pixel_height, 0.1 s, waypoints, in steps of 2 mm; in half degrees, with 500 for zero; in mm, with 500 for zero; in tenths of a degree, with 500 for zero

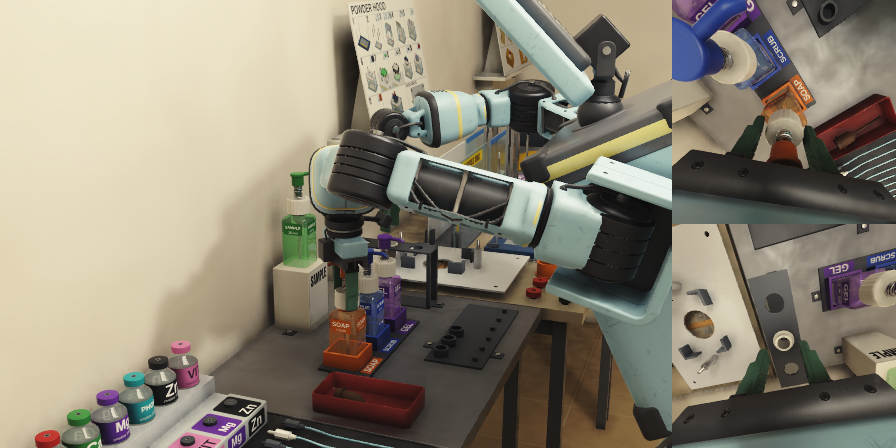R 106 536 1833, 0 100 -1, -40 -1 -91, 42. L 7 578 1503, 0 100 1, 32 1 -95, 53. Base. Camera 1491, -1 28 96, 100 2 0

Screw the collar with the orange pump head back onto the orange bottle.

R389222478501499500500 L345297456500467499500 B500501500
